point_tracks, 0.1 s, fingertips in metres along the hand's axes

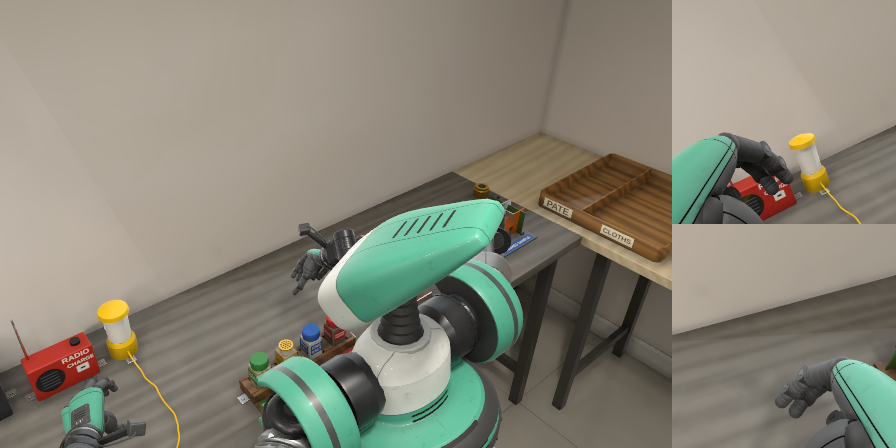R -101 151 1527, -56 77 31, -3 -39 92, 61, tips 15 9 124, 23 85 126, 6 84 125, -10 40 66, -22 39 60. L -419 349 1119, 8 33 94, 46 82 -33, 60, tips 15 -9 124, 24 -84 126, 6 -84 125, -10 -40 66, -22 -39 60. Base. Camera 1130, 0 -83 -56
0: (321.7, 246.4, 1.490)
1: (295.4, 289.1, 1.490)
2: (296.4, 274.0, 1.564)
3 thumb: (0.015, 0.009, 0.124)
4 index: (0.023, 0.085, 0.126)
5 middle: (0.006, 0.084, 0.125)
6 ring: (-0.010, 0.040, 0.066)
7 little: (-0.022, 0.039, 0.060)
10: (83.5, 404.5, 1.006)
11: (121.3, 426.8, 1.106)
12: (106.9, 387.9, 1.132)
13 thumb: (0.015, -0.009, 0.124)
14 index: (0.024, -0.084, 0.126)
15 middle: (0.006, -0.084, 0.125)
16 ring: (-0.010, -0.040, 0.066)
17 little: (-0.022, -0.039, 0.060)
base: (0.000, 0.000, 0.000)

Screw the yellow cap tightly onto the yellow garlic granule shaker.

0: (329.8, 238.7, 1.517)
1: (303.3, 279.8, 1.525)
2: (302.3, 262.4, 1.595)
3 thumb: (0.014, 0.009, 0.125)
5 middle: (0.006, 0.084, 0.126)
7 little: (-0.021, 0.039, 0.060)
10: (83.5, 404.6, 1.006)
11: (121.2, 426.9, 1.106)
12: (106.9, 388.1, 1.132)
16 ring: (-0.010, -0.041, 0.065)
17 little: (-0.021, -0.039, 0.060)
